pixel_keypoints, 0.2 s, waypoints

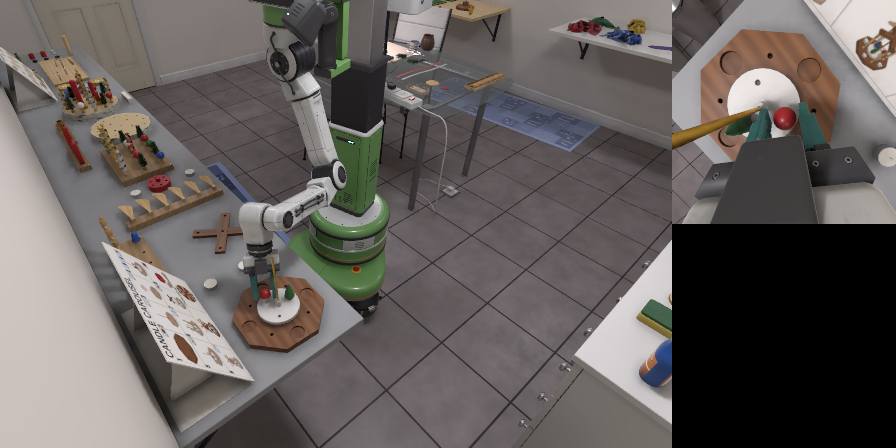R -199 195 1122, 5 96 29, -99 9 -12, 41. Base. Camera 1718, 1 -75 -66

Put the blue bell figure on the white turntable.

R424539498440598498418602498 B500500500
